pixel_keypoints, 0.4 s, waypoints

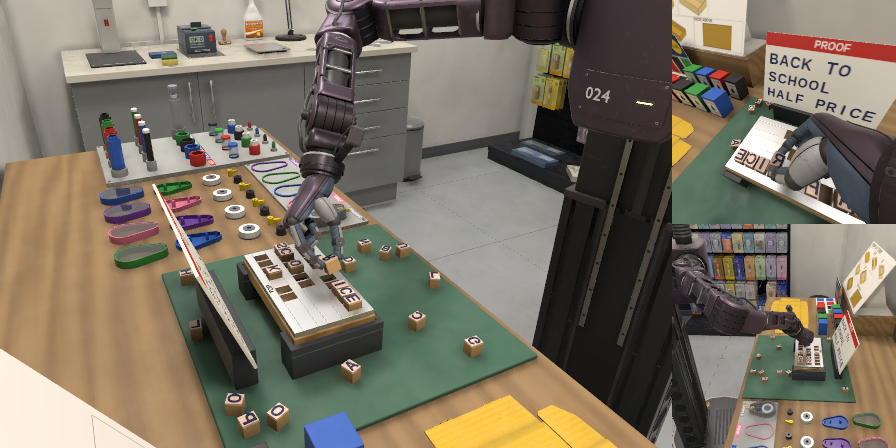R -12 46 729, 43 90 0, -86 41 -31, 8, tips 13 24 104, 13 52 105, 5 38 53, -8 35 48, -18 35 43. Base. Camera 491, 0 -89 -46

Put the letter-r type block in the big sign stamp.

R454437504497549503485558506t501513496i501489496m500500500r500499501l501499501 B500500500
